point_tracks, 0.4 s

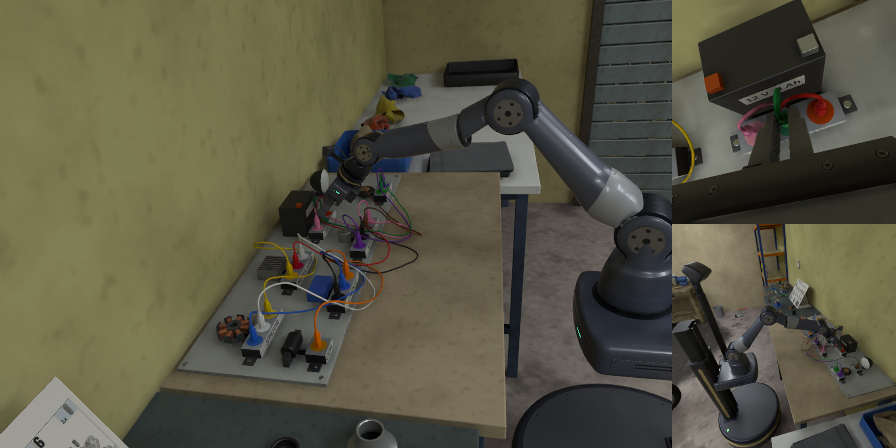R -34 -34 1422, -52 64 57, 32 -47 82, 12. Base. Camera 684, -11 -88 -46
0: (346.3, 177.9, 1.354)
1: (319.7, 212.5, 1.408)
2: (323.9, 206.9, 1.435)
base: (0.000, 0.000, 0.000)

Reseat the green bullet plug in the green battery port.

0: (347.3, 182.1, 1.359)
1: (321.5, 215.4, 1.419)
2: (324.1, 211.8, 1.435)
